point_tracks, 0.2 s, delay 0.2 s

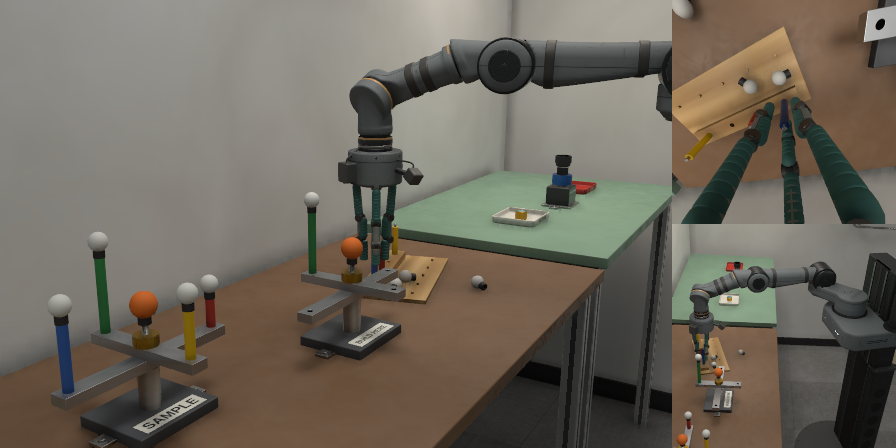R 74 58 1371, 1 97 23, 1 23 -97, 30. Base. Camera 1253, 0 -97 -24
0: (374.1, 191.0, 1.344)
1: (373.1, 249.9, 1.396)
2: (374.7, 257.1, 1.347)
base: (0.000, 0.000, 0.000)

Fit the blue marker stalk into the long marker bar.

0: (374.3, 192.6, 1.344)
1: (373.5, 253.5, 1.382)
2: (374.2, 256.4, 1.362)
